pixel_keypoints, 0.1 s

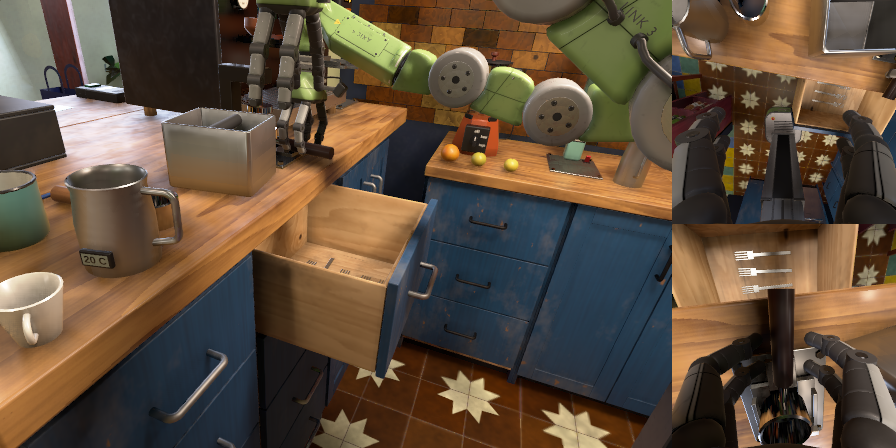R -73 -170 875, -10 92 37, -44 29 -85, 46, tips 19 -31 147, 18 31 147, -18 31 146, -18 -31 147. L -61 -183 547, -5 89 45, 24 -43 87, 126, tips 18 74 147, 18 -74 147, -18 -74 147, -18 74 147. Camera 618, 6 -89 -46

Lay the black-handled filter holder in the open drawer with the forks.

R470294500472378497459383504t500505500i500495500m500495500r500505500 L455146500
